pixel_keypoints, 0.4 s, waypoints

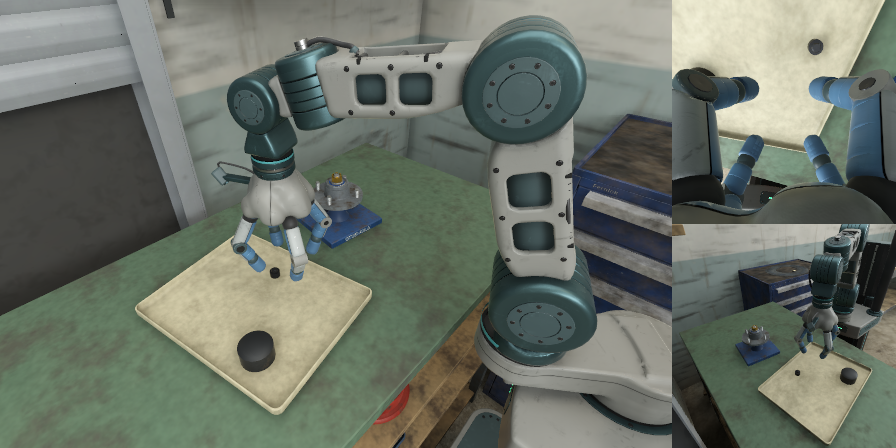R -84 50 624, 2 80 61, 90 -28 33, 72, tips 0 -46 157, 46 0 157, 0 46 157, -46 0 157. Base. Camera 525, -2 -80 -60

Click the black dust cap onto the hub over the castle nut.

R400570356385677366442639379t500500500i500500500m500500500r500500500 B500500500
